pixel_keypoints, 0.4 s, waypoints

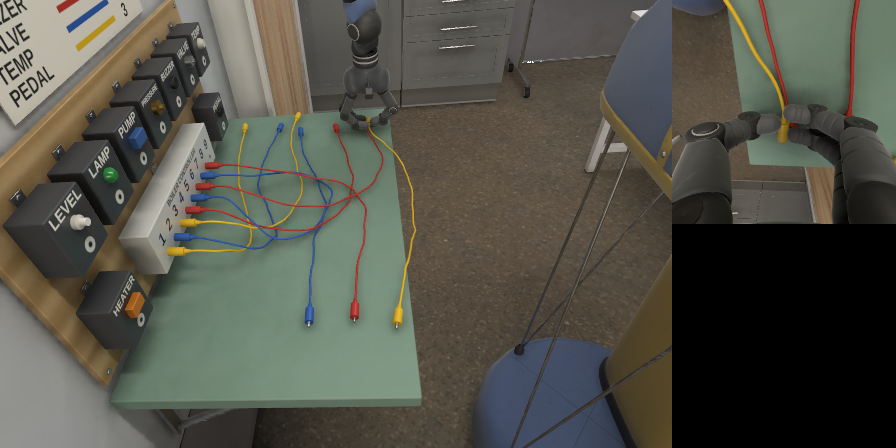R 86 -262 1155, 9 66 75, -100 4 9, 4, tips 0 -15 159, 15 8 158, -15 15 160. Base. Camera 1410, -9 -73 -67

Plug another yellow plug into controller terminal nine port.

R529294504539354503524355504t500492501i500513502m500506500 B500500500
